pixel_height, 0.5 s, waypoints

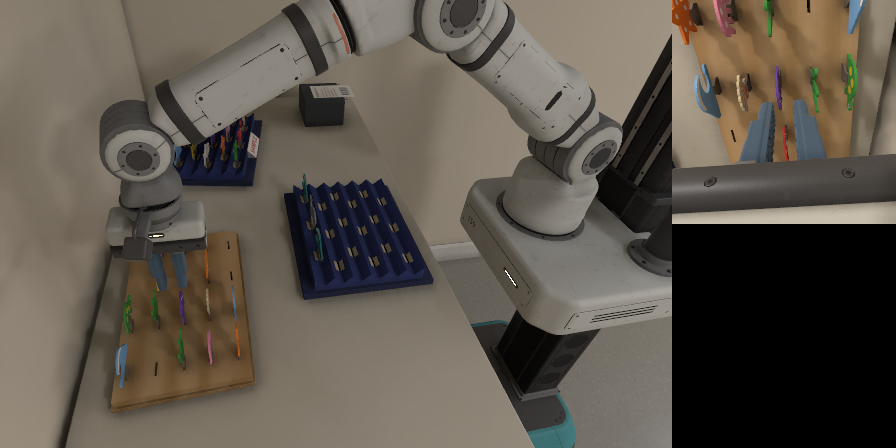R -206 475 413, -2 100 1, -97 -2 -23, 16. Base. Camera 590, 4 65 76, 100 -6 0

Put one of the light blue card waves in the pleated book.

R110338105499499502500 B500500500
